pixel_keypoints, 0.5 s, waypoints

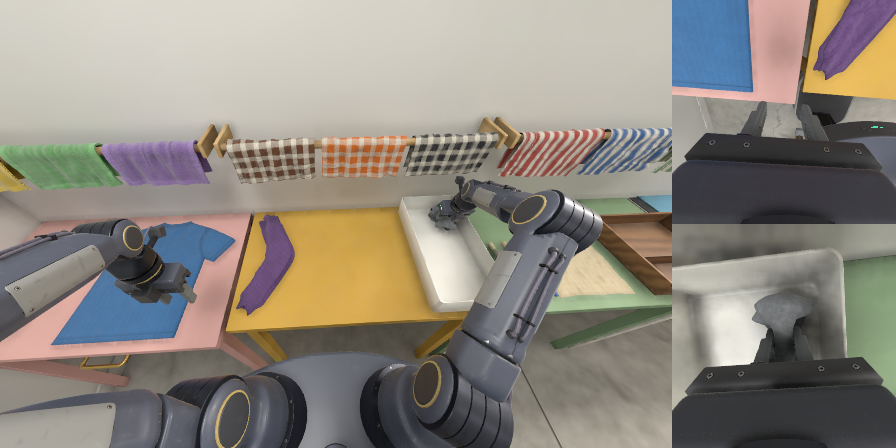R 425 -28 891, -1 30 95, 100 -3 2, 23. L -375 177 535, -1 66 75, 100 -4 4, 48. Base. Head -3 49. Camera 691, 0 -66 -75

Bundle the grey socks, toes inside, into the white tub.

R620474510600490509607490509 L312571500358608500329610500 B500500500 E499500
